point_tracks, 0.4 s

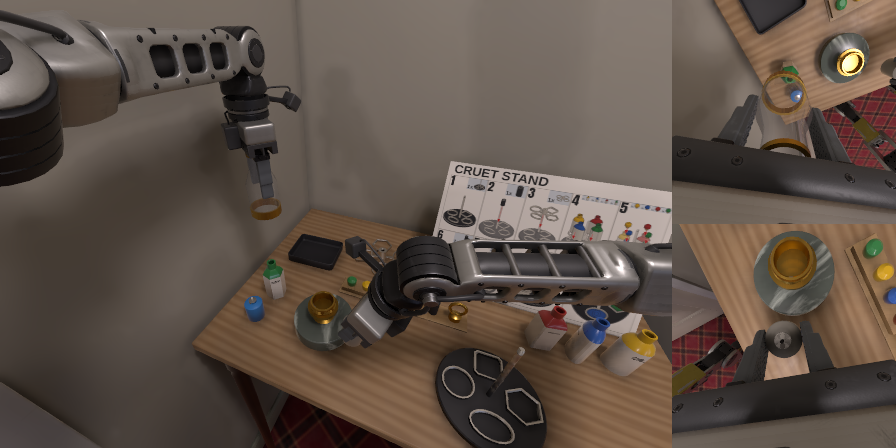R 30 172 464, -35 58 74, 59 -47 65, 37. L -140 -76 507, 0 81 58, 49 51 -71, 57. Base. Camera 518, 0 -81 -58
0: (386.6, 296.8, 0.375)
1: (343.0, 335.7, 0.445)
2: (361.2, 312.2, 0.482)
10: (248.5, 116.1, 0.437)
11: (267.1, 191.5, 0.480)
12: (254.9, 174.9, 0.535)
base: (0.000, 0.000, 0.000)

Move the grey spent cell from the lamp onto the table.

0: (404.0, 334.5, 0.365)
1: (357.4, 364.2, 0.440)
2: (376.3, 341.1, 0.473)
10: (248.4, 115.7, 0.436)
11: (266.1, 190.0, 0.483)
12: (255.6, 175.6, 0.530)
